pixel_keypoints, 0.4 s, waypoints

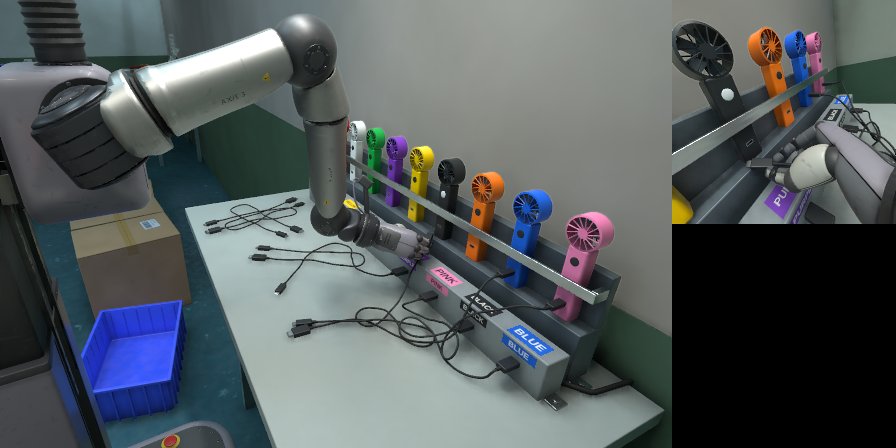R 174 37 804, 67 16 72, 65 34 -68, 2, tips 13 28 104, 14 47 105, 5 37 57, -9 35 50. Base. Camera 1269, 1 -90 -43

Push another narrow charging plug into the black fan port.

R545492506582515491588520494t500505498i501494498m500500500r500500500 B500500500
